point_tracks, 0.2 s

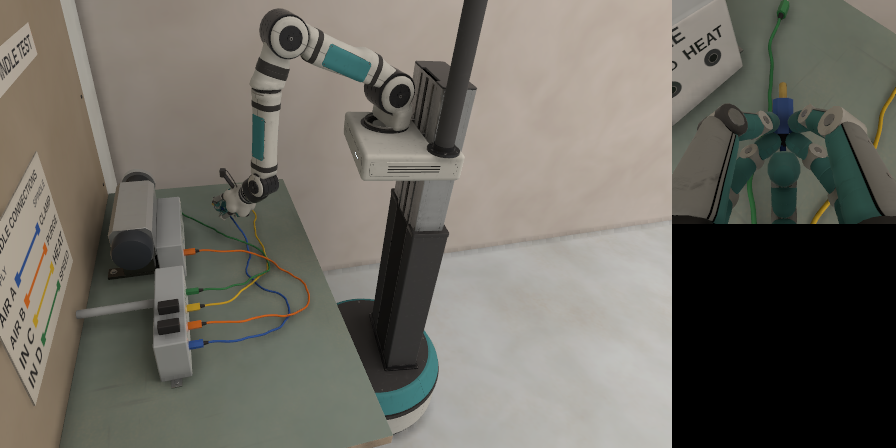R -362 -44 1475, -62 29 73, 78 35 52, 18, tips 0 -21 147, 19 -6 147, 7 6 145, 12 -17 93, -9 -5 145. Base. Camera 904, 7 -83 -56
0: (241.3, 197.5, 1.388)
1: (219.0, 207.5, 1.466)
2: (229.4, 211.7, 1.485)
3: (0.000, -0.021, 0.147)
4: (0.019, -0.006, 0.147)
5: (0.007, 0.006, 0.145)
6: (0.012, -0.017, 0.093)
7: (-0.009, -0.005, 0.145)
base: (0.000, 0.000, 0.000)

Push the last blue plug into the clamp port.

0: (244.1, 197.5, 1.381)
1: (219.8, 212.5, 1.446)
2: (226.0, 214.2, 1.461)
3: (0.000, -0.020, 0.147)
5: (-0.003, -0.002, 0.137)
6: (0.012, -0.017, 0.094)
7: (0.001, 0.001, 0.138)
